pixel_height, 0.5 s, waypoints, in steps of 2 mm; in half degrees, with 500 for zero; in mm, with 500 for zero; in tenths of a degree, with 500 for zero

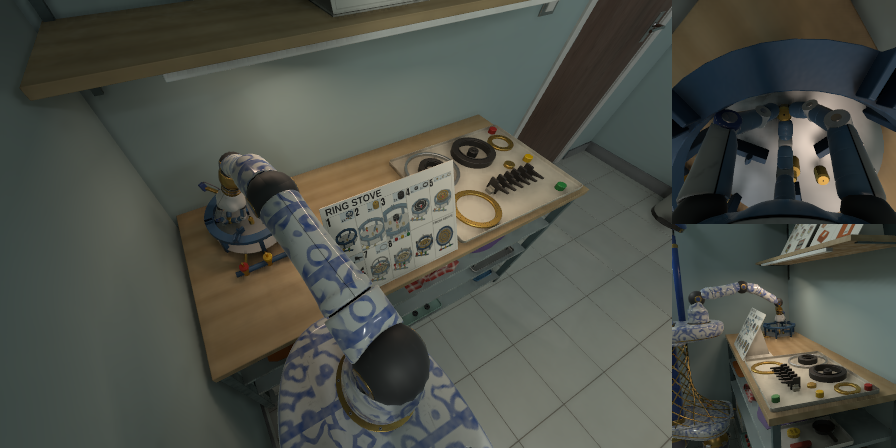R -363 762 616, -31 95 1, 64 20 74, 12, tips 0 -15 146, 14 7 146, -8 7 144. Base. Camera 1599, 0 79 61, 100 0 0

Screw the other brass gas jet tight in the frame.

R229216423502495501501t500499500i501500500m499500500 B500500500
